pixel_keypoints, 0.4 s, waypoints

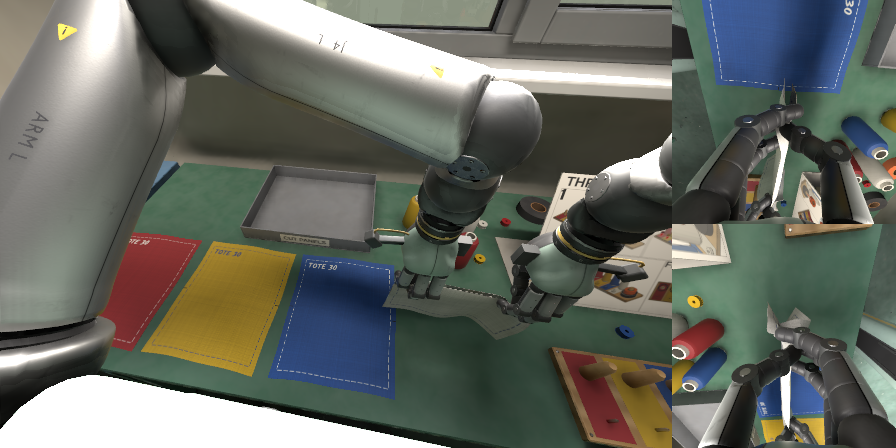R 312 127 428, 0 67 74, -17 73 -66, 0, tips 0 10 139, 23 0 142, 0 24 147, -23 13 145. L 138 104 450, 0 66 75, 15 -74 66, 0, tips 0 4 140, 23 11 141, 0 -14 147, -23 -8 144. Base. Camera 1373, 0 -66 -75

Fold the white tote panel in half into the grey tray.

R719546498672597499675613500t500508494i500500500m500487496r500494498 L587519501569573501569587501t500489494i500500500m500515494r500506497 B500500500
